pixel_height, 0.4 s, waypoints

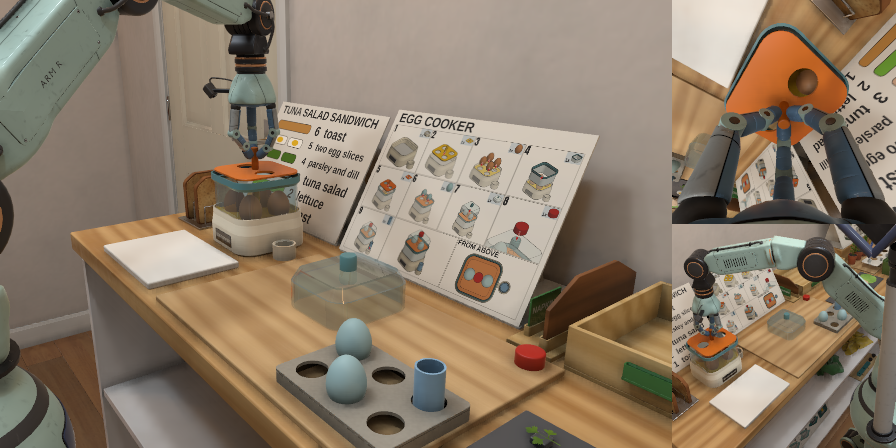R -159 207 1151, 0 100 1, 74 -1 67, 7, tips 0 -12 146, 10 6 146, -10 6 146. Base. Camera 395, 0 30 96, 100 0 0

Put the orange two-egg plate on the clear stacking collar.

R253157174500500500502t500518490i478486484m522487484
